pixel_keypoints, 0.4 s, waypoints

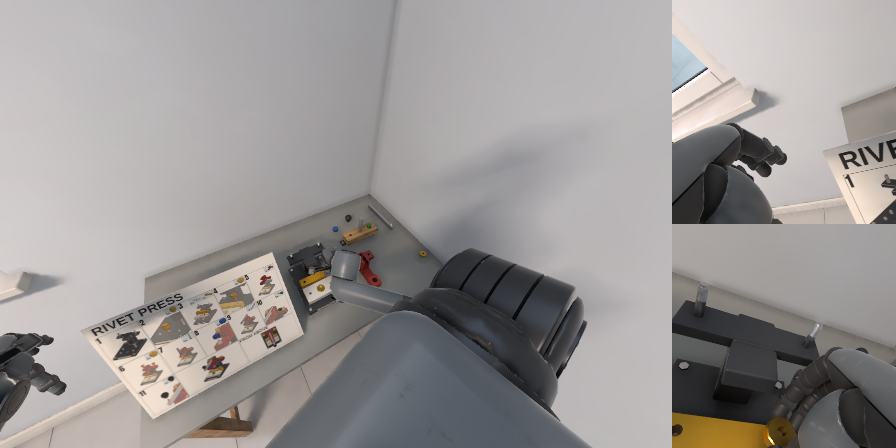R -37 164 809, -19 68 70, -11 -73 68, 19, tips 16 30 123, 25 67 125, 6 65 124, -13 41 60. L -545 266 421, 1 68 74, 82 42 -39, 96, tips 17 13 122, 29 -106 123, 6 -107 125, -18 -107 121. Base. Head -44 47. Camera 1546, 0 -69 -73

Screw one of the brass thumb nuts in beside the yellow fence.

R494540490487570507489562493t501506499i500496499m500498500r500501497 L140685502t500500500m500500500r500500500 B500500500
